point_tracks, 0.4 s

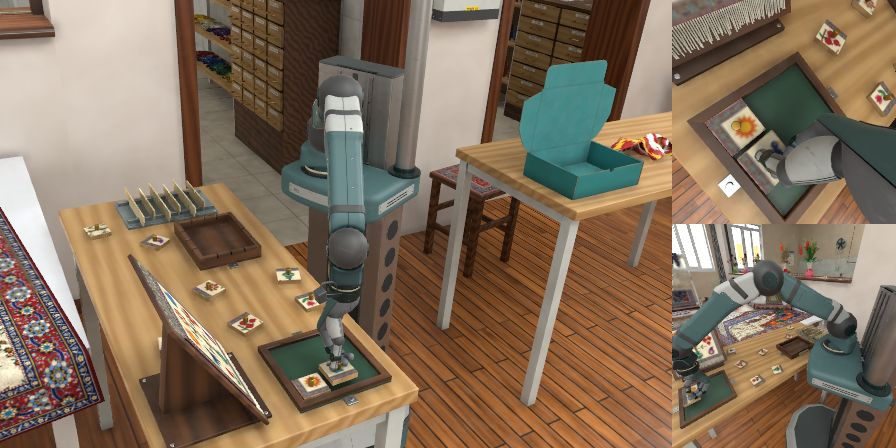R 19 268 1272, 33 94 -5, -52 23 82, 0, tips 45 49 118, 20 43 118, 5 41 112. Base. Camera 864, 5 -89 -46
0: (324.2, 302.5, 1.278)
1: (347.5, 360.5, 1.264)
2: (342.0, 361.1, 1.281)
3: (0.045, 0.049, 0.118)
4: (0.020, 0.043, 0.118)
5: (0.005, 0.041, 0.112)
base: (0.000, 0.000, 0.000)

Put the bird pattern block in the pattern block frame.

0: (323.4, 306.1, 1.279)
1: (346.3, 364.3, 1.265)
2: (340.9, 364.8, 1.281)
3: (0.044, 0.049, 0.119)
